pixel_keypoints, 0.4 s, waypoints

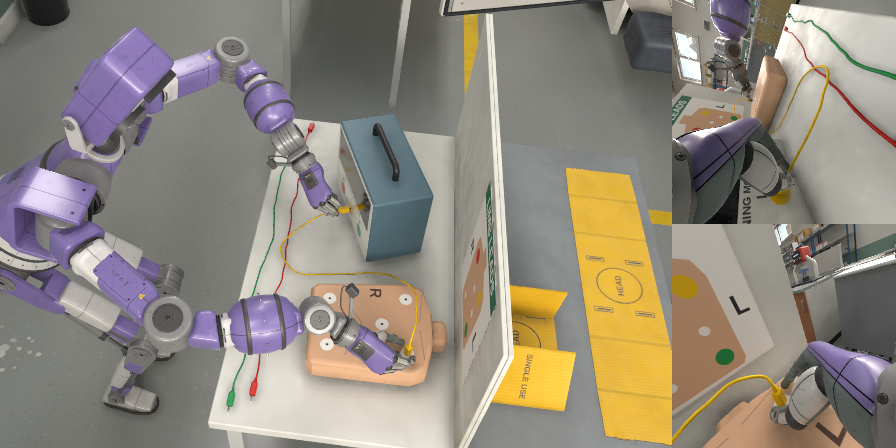R 148 271 1432, 66 13 74, 47 69 -54, 16, tips 15 25 124, 15 69 126, 6 43 74, -10 40 66. L -3 -36 1731, 58 46 67, -16 -74 65, 0, tips 16 -37 124, 16 -55 125, 6 -44 73, -10 -40 65. Base. Camera 1353, 5 -64 -77

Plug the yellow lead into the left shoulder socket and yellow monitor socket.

R533688500t500500500i500500500m500500500r500501499 L474442501t501487496i502511496m500500496r500500496 B500500500
